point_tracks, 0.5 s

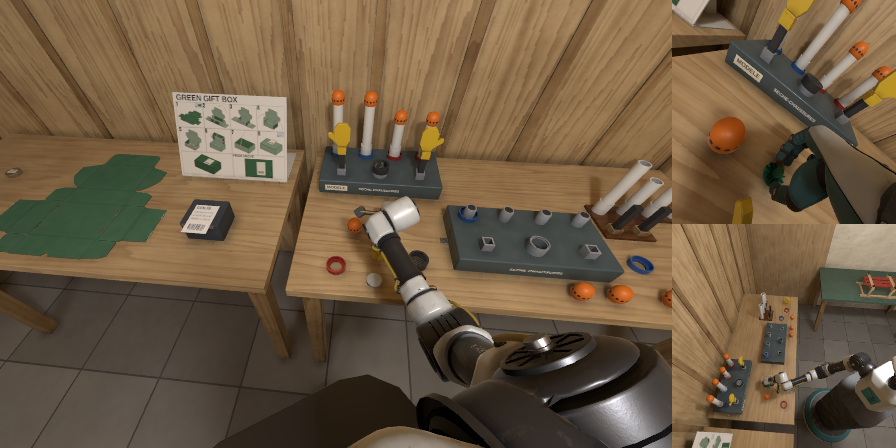R 155 12 913, 0 61 79, 10 -79 61, 30, tips 15 24 124, 24 69 126, 7 69 125, -10 40 66, -21 39 60. Base. Head -25 48. Camera 721, 0 -66 -75
0: (389.1, 201.6, 0.818)
1: (383.4, 233.0, 0.898)
2: (383.3, 220.7, 0.928)
3: (0.015, 0.024, 0.124)
4: (0.024, 0.069, 0.126)
5: (0.007, 0.069, 0.125)
6: (-0.010, 0.040, 0.066)
7: (-0.021, 0.039, 0.060)
base: (0.000, 0.000, 0.000)
head: (-0.435, 0.839)

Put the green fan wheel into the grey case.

0: (389.1, 201.5, 0.818)
1: (383.3, 231.4, 0.901)
2: (383.2, 222.0, 0.925)
3: (0.015, 0.030, 0.124)
4: (0.024, 0.062, 0.125)
5: (0.007, 0.063, 0.125)
6: (-0.010, 0.041, 0.066)
